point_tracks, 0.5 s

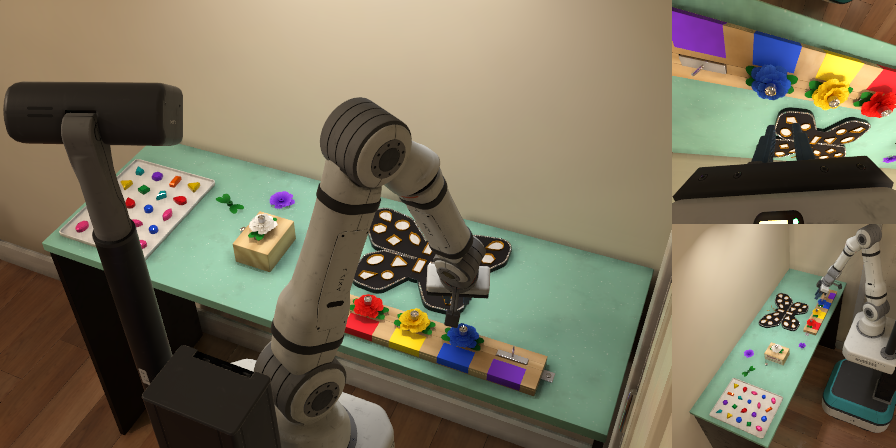R 233 141 1581, 12 39 91, -99 -4 14, 24. Base. Camera 1267, -5 -75 -66
0: (457.4, 275.8, 1.471)
1: (467.8, 297.1, 1.578)
2: (444.7, 295.9, 1.584)
base: (0.000, 0.000, 0.000)

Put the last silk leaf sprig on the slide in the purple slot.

0: (404.8, 238.8, 1.535)
1: (414.6, 263.9, 1.642)
2: (392.6, 265.4, 1.643)
